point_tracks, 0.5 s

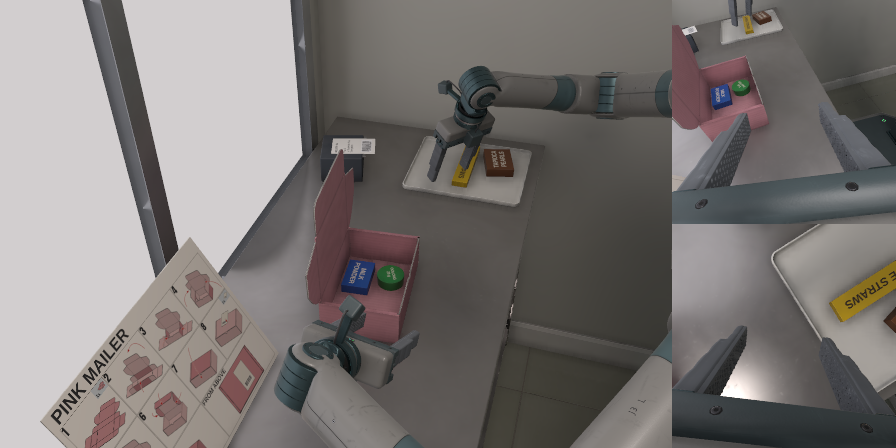R 268 -131 1668, -12 60 79, 87 -33 38, 85. L 77 166 1096, 43 -9 90, 88 27 -40, 80. Base. Camera 1051, -4 -79 -61
0: (461.0, 132.9, 1.572)
1: (429.8, 174.7, 1.648)
2: (465.2, 161.6, 1.688)
10: (353.1, 348.5, 0.988)
11: (414.1, 339.8, 1.076)
12: (355.9, 318.8, 1.116)
base: (0.000, 0.000, 0.000)

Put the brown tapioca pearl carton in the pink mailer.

0: (495.4, 106.4, 1.670)
1: (466.4, 141.8, 1.765)
2: (507.0, 137.9, 1.772)
10: (353.1, 348.4, 0.988)
11: (414.2, 339.7, 1.076)
12: (356.0, 318.7, 1.116)
